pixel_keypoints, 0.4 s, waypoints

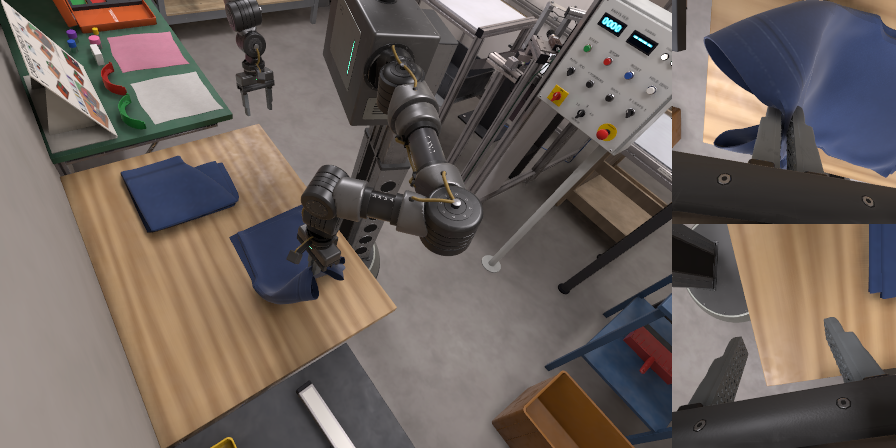R -257 -384 1299, -2 75 66, -81 38 -45, 70. L -54 109 977, -15 63 76, -59 -68 44, 7. Base. Camera 1048, 18 -59 -79

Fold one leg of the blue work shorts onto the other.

R418273500 L480512502472552499478560502 B500500500
